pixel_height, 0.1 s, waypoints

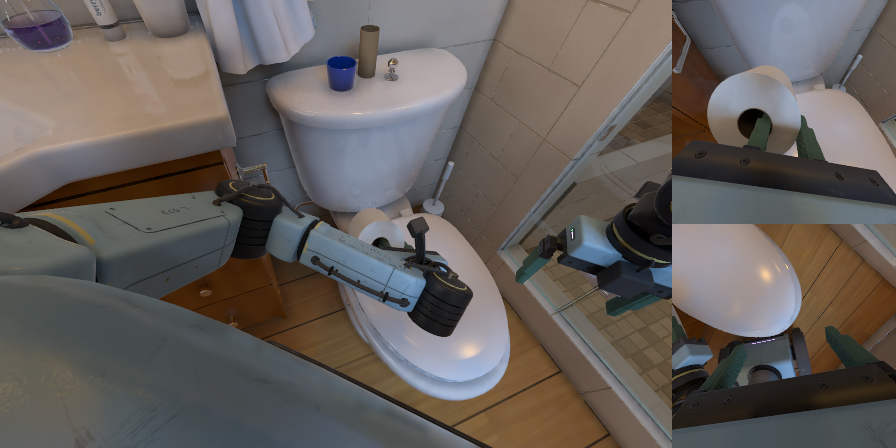R 336 387 177, 0 100 0, 91 0 -41, 110. L 118 495 325, -11 57 82, 98 18 1, 32. Camera 670, 0 79 61, 100 0 0

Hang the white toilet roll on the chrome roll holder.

R567289284 L375239179526498503496
